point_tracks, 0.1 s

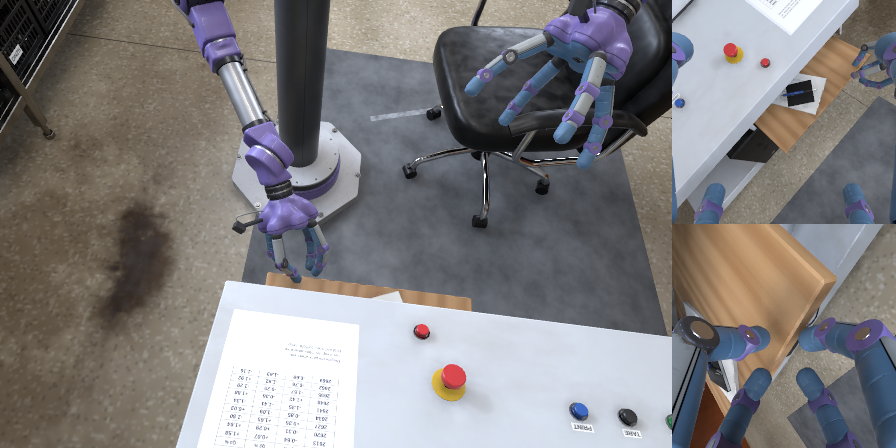R -77 105 1067, 25 93 29, 41 -37 84, 42, tips 0 -31 179, 31 1 179, 0 31 179, -31 0 179. L 308 -158 725, -51 82 27, -86 -49 -16, 195, tips 0 110 179, 110 0 179, 0 -110 179, -110 0 179. Camera 999, 8 -48 -87
0: (287.6, 220.4, 1.033)
1: (295.5, 274.7, 1.041)
2: (308.1, 262.5, 1.093)
3: (0.000, -0.031, 0.179)
4: (0.031, 0.001, 0.179)
5: (0.000, 0.031, 0.179)
6: (-0.031, 0.000, 0.179)
10: (581.0, 52.8, 0.693)
11: (475.5, 85.9, 0.708)
12: (583.7, 157.5, 0.742)
13: (0.000, 0.110, 0.179)
14: (0.110, 0.000, 0.179)
15: (0.000, -0.110, 0.179)
16: (-0.110, 0.000, 0.179)

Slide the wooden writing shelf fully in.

0: (286.8, 225.1, 1.026)
1: (294.7, 279.7, 1.034)
2: (307.4, 267.3, 1.086)
3: (0.000, -0.032, 0.179)
4: (0.032, -0.005, 0.180)
10: (581.1, 52.9, 0.693)
11: (475.6, 85.8, 0.707)
12: (583.7, 157.5, 0.742)
